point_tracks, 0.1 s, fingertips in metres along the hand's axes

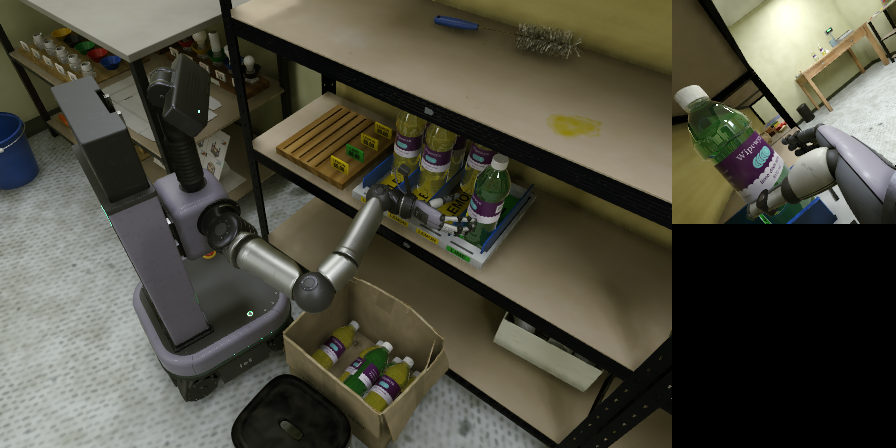R 302 -35 1125, 97 -18 16, 24 71 -66, 79, tips 12 -7 104, 18 84 106, 3 86 105, -11 86 102. Base. Camera 1521, 0 -67 -74
0: (414.8, 217.2, 1.106)
1: (454.2, 194.0, 1.158)
2: (471.6, 222.9, 1.092)
3 thumb: (0.012, -0.007, 0.104)
4 index: (0.018, 0.084, 0.106)
5 middle: (0.003, 0.086, 0.105)
6 ring: (-0.011, 0.086, 0.102)
base: (0.000, 0.000, 0.000)

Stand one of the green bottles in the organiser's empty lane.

0: (422.9, 217.2, 1.107)
1: (461.8, 193.8, 1.158)
2: (480.0, 223.1, 1.093)
3 thumb: (0.013, -0.011, 0.103)
4 index: (0.018, 0.089, 0.104)
5 middle: (0.003, 0.090, 0.105)
6 ring: (-0.011, 0.090, 0.102)
